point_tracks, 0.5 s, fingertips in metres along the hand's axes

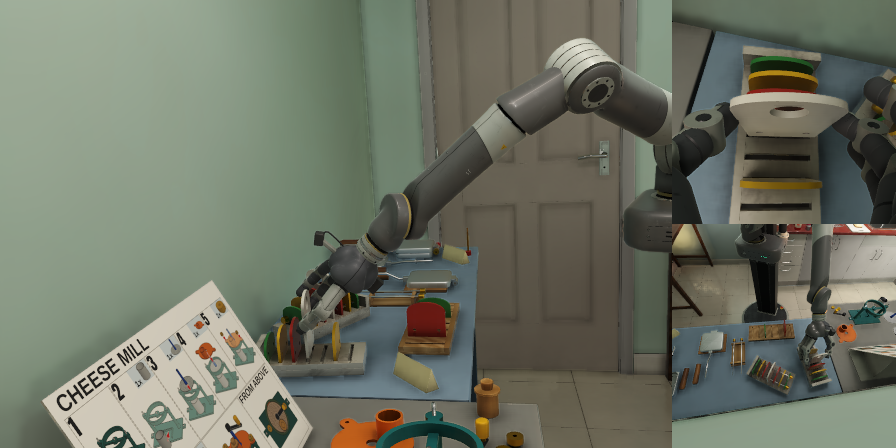R -53 180 1313, -65 70 30, 11 -31 94, 78, tips 0 -50 175, 30 73 178, 0 52 178, -30 73 178. Base. Camera 1395, -8 -98 -20
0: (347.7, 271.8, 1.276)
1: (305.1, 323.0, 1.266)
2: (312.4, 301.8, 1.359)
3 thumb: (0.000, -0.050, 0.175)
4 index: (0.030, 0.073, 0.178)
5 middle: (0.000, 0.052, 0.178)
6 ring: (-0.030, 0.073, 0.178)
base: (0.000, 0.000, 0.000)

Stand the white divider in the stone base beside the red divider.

0: (347.0, 272.7, 1.274)
1: (305.0, 322.2, 1.272)
2: (311.2, 304.1, 1.350)
3 thumb: (0.000, -0.045, 0.175)
5 middle: (0.000, 0.046, 0.178)
